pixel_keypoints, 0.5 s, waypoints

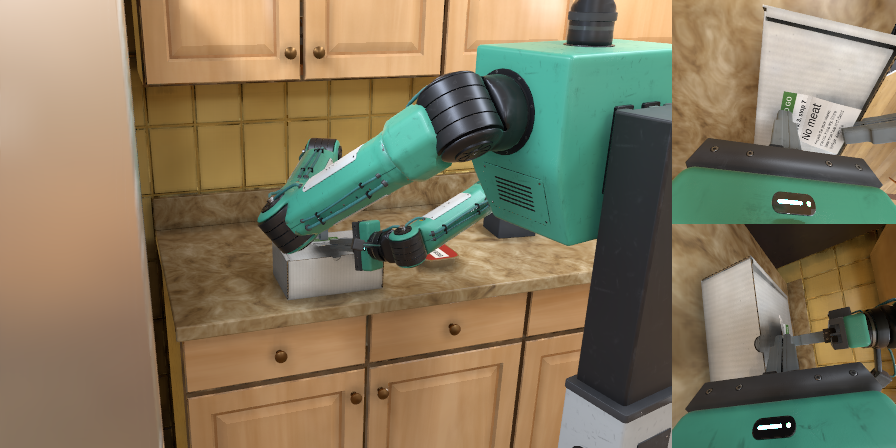R 0 47 1602, -74 -1 67, -8 -99 -10, 0. L -31 26 1687, -1 94 35, 30 34 -89, 0. Base. Camera 710, 1 -94 -34

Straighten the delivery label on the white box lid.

R538531499500540499499518498 L486448501488518500485514500 B500500500
